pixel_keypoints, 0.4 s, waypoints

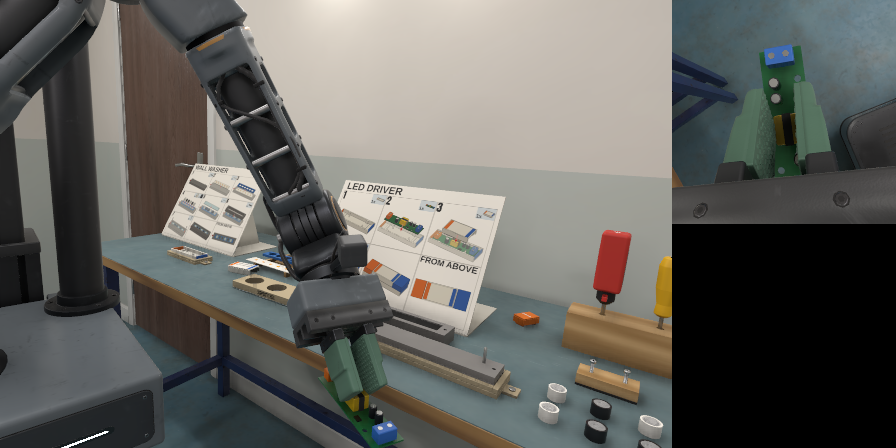R 24 156 398, 28 82 -50, -90 4 -44, 17. Base. Camera 351, 5 -98 -19

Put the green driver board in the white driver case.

R491573500532729491514736509 B487500499
